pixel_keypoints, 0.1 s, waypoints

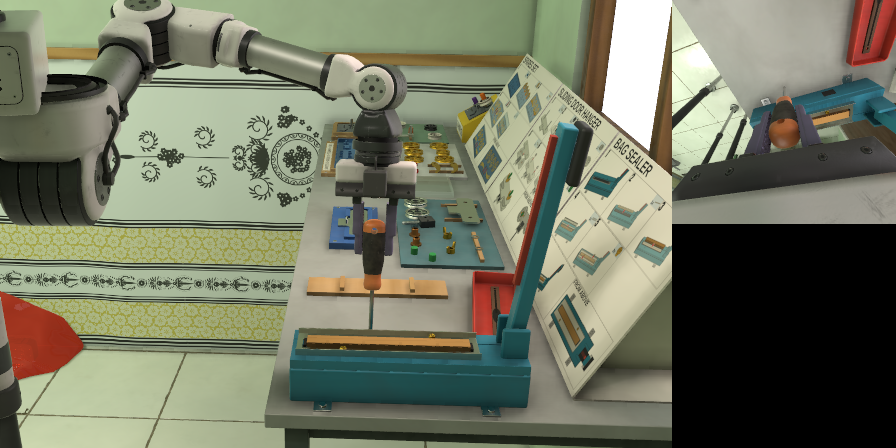R 54 31 1154, -3 98 19, 100 4 -9, 32. Base. Camera 1423, 1 -93 -36

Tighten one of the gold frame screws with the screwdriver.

R540408500522531500551533501 B500500500
